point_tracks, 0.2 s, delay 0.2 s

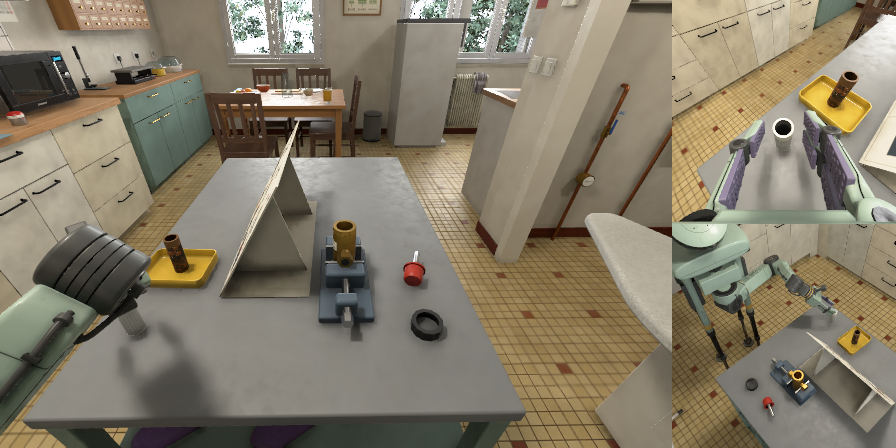R -366 108 494, -53 26 81, 70 -39 59, 49. Base. Camera 488, 0 -83 -55
0: (107.2, 281.2, 0.397)
1: (88.3, 299.7, 0.473)
2: (136.1, 277.8, 0.514)
base: (0.000, 0.000, 0.000)

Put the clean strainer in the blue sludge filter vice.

0: (109.4, 287.8, 0.414)
1: (90.8, 304.5, 0.491)
2: (136.8, 282.9, 0.532)
